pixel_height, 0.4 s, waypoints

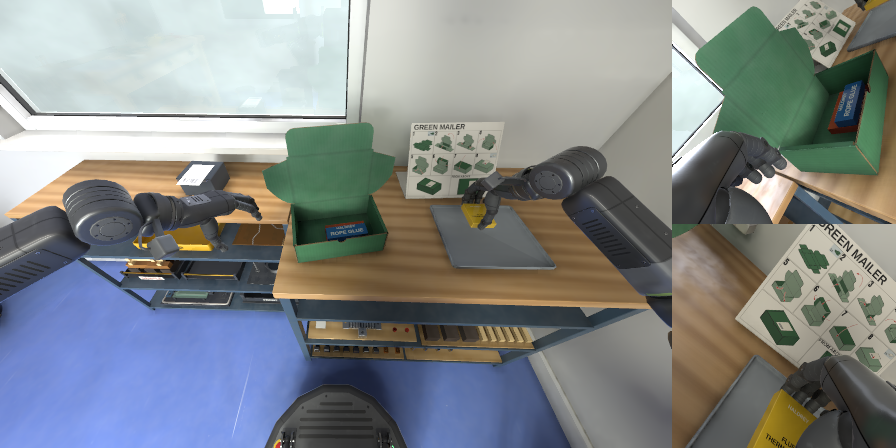R 363 413 419, 0 100 0, -5 0 100, 70, tips 16 5 125, 21 90 125, 4 89 125, -13 88 122, -27 83 111. L -215 380 330, 16 97 20, -62 26 -74, 83, tips 15 3 124, 21 -95 125, 4 -96 125, -13 -97 122, -27 -97 106. Base. Head 0 42. Camera 518, 0 74 68, 100 0 0

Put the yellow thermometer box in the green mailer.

R417204121500494500485t500518499i500488500m500495500r500498500l499503499 L239230138500500500500t500500500i500500500m500500500r500501500l500500500 B500500500
